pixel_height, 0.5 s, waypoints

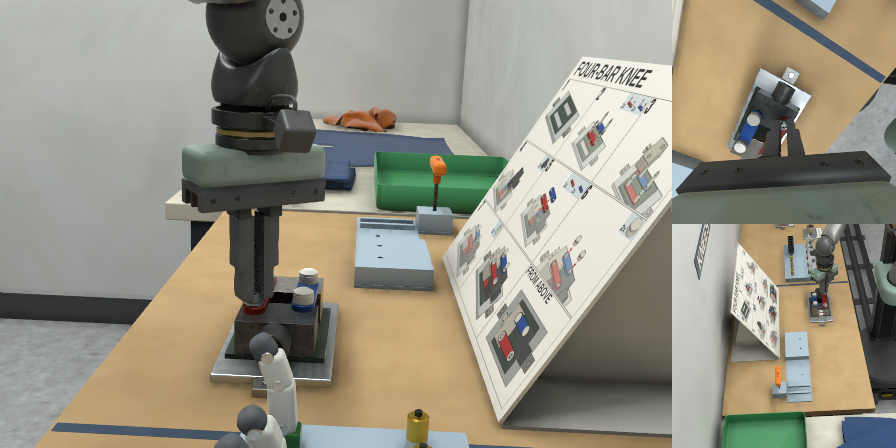R -63 213 605, 0 100 0, -86 0 -51, 8. Camera 282, 1 25 97, 100 -4 0

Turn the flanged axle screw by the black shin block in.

R253285067500635500492
